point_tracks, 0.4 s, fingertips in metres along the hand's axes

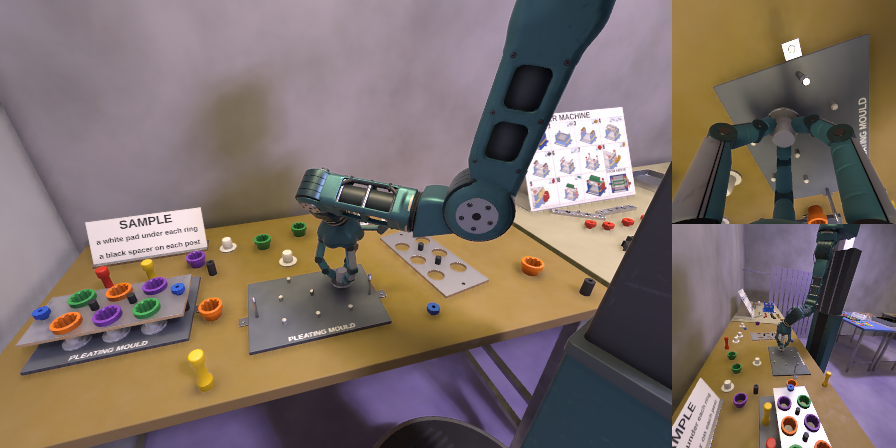R 14 113 729, 4 87 49, -55 43 -72, 21, tips 0 -19 151, 16 9 152, -17 10 152. Base. Camera 511, -3 -87 -49
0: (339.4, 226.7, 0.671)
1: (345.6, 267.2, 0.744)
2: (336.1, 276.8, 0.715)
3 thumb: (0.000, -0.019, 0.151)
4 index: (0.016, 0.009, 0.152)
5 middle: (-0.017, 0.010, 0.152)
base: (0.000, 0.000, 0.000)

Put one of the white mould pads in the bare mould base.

0: (339.4, 231.0, 0.675)
1: (343.8, 272.4, 0.743)
2: (337.8, 278.6, 0.724)
3 thumb: (0.000, -0.004, 0.144)
4 index: (-0.006, -0.003, 0.139)
5 middle: (0.005, -0.003, 0.139)
